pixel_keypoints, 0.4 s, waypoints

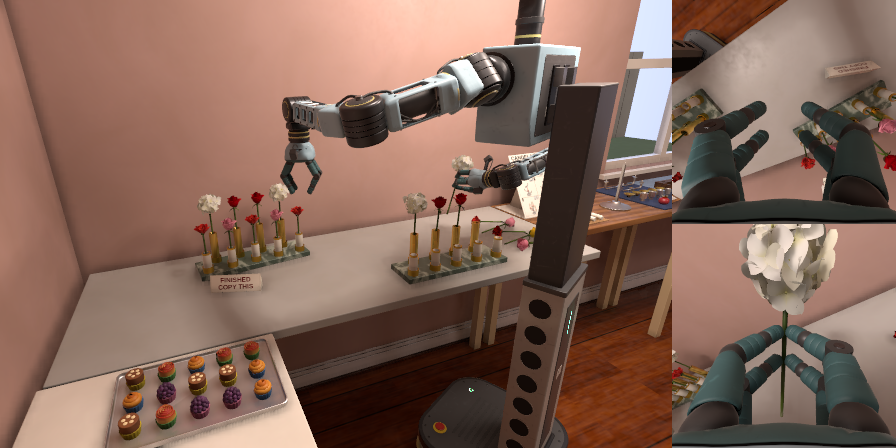R 457 -157 1483, -48 -2 88, 82 34 46, 1, tips 19 -8 131, 19 9 131, -19 8 131, -19 -9 131. L -98 -105 1154, 3 93 35, -99 -2 13, 35, tips 18 25 131, 19 -26 131, -19 -25 131, -19 26 131. Base. Camera 1442, -3 -94 -35

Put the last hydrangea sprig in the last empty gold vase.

R669433447635427439636427437t500507497i500491496m500493497r500508497 L463383500455445500476445499t500501500i500500500m500500500r500500500 B500500500
